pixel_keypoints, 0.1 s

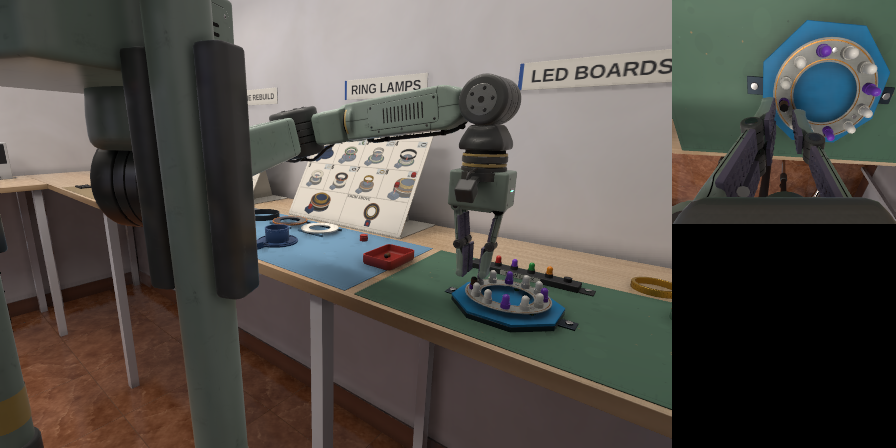R 218 63 603, 0 97 24, 80 15 -59, 17. Base. Camera 1096, 0 -97 -25

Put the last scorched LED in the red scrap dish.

R644449501625557501649565501 B500500500
